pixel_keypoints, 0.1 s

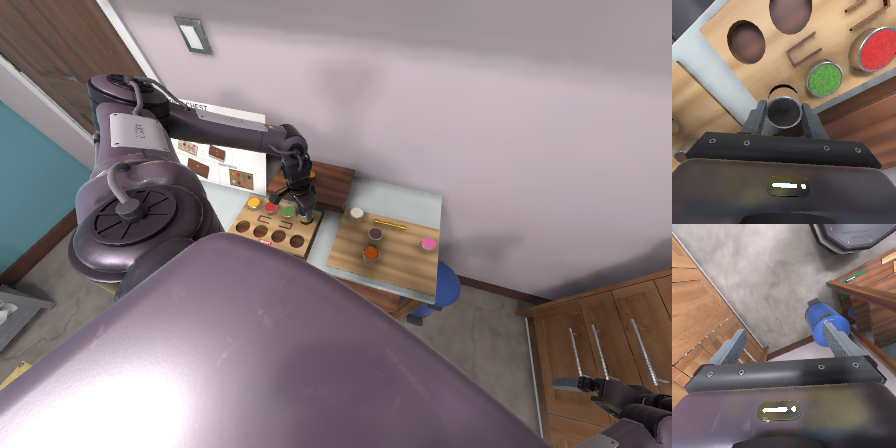R 549 394 487, 0 52 85, -77 -55 34, 110. L -110 -43 788, 0 52 85, -60 -68 42, 49. Base. Head 40 58. Camera 725, 0 -52 -85

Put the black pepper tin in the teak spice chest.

R817786499 L463449505464473501473490507 B500500500
